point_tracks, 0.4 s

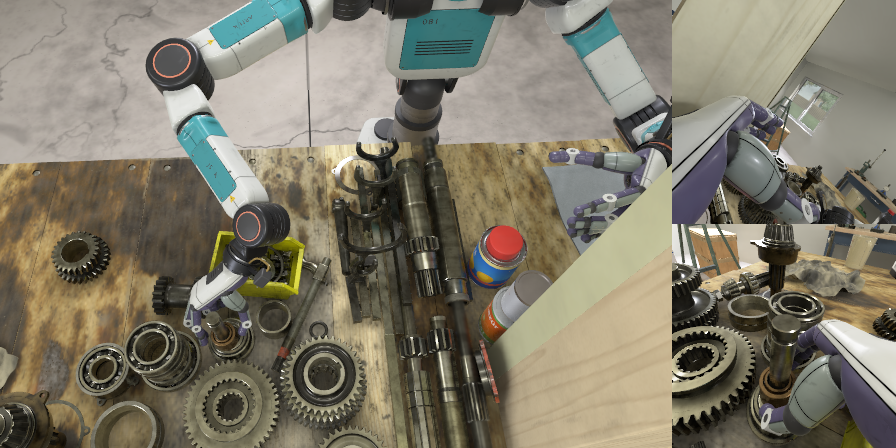R -202 192 891, 10 86 49, -98 16 -9, 53, tips 16 12 122, 24 80 123, 7 80 123, -8 28 70, -17 31 62. L 306 -51 660, -99 0 11, 8 -72 69, 93, tips 15 10 122, 21 -103 119, 4 -105 123, -13 -106 119, -28 -102 98. Camera 937, 0 -48 -88
0: (205.2, 276.5, 0.831)
1: (241.2, 327.8, 0.894)
2: (200.0, 335.4, 0.887)
3: (0.016, 0.012, 0.122)
4: (0.024, 0.080, 0.123)
5: (0.007, 0.080, 0.123)
6: (-0.008, 0.028, 0.070)
7: (-0.017, 0.031, 0.062)
10: (666.5, 182.8, 0.647)
11: (558.7, 156.8, 0.699)
12: (579.7, 214.8, 0.621)
13: (0.015, 0.010, 0.122)
14: (0.021, -0.103, 0.119)
15: (0.004, -0.105, 0.123)
16: (-0.013, -0.106, 0.119)
17: (-0.028, -0.102, 0.098)

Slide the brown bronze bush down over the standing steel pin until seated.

0: (201.2, 262.7, 0.819)
1: (239.2, 315.5, 0.882)
2: (194.7, 323.5, 0.875)
3: (0.016, 0.011, 0.122)
4: (0.024, 0.084, 0.123)
5: (0.007, 0.084, 0.123)
6: (-0.008, 0.030, 0.076)
7: (-0.018, 0.033, 0.068)
10: (665.8, 181.7, 0.647)
11: (558.1, 155.9, 0.700)
12: (579.1, 213.7, 0.622)
